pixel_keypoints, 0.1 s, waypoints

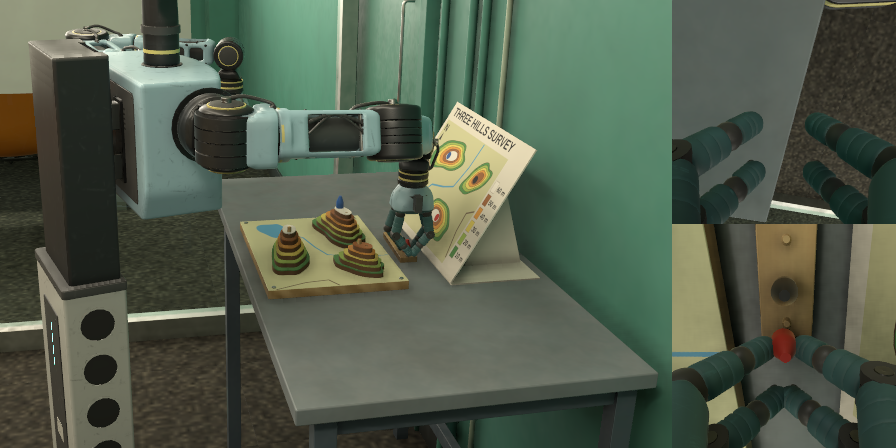R 148 47 1847, -3 94 34, 98 -4 18, 9, tips 19 -12 130, 19 13 131, -19 4 130, -19 -5 130. L -242 -170 2094, -3 94 34, -90 12 -42, 25, tips 18 21 131, 19 -21 130, -19 -20 131, -19 21 131. Base. Camera 1521, 3 -94 -34

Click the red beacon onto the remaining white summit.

R567406486559492487568491486t500526485i500460471m500466472r500534473 L394312500384390499405387501i500500500m500500500r500500500 B500500500
